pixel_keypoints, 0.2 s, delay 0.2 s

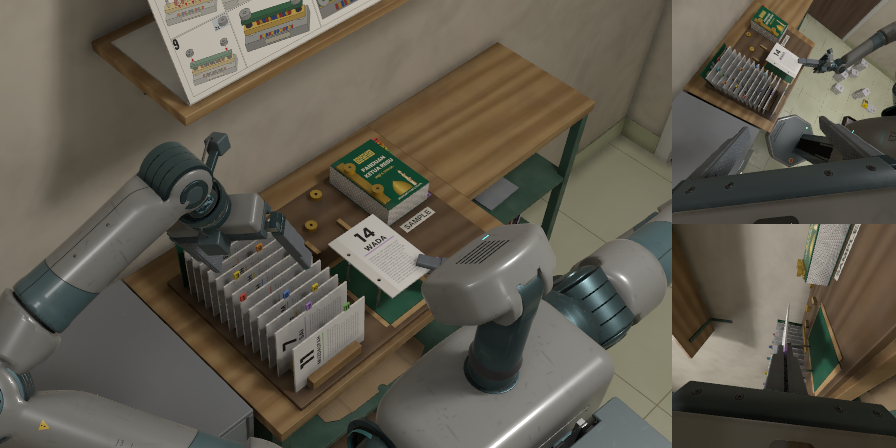R 162 74 1853, -96 -24 15, -5 67 74, 3. L -109 52 1421, 32 42 85, 94 -6 -33, 128. Base. Camera 1512, 5 -67 -74

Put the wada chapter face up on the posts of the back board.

R649583506587557507586565504 B500500500
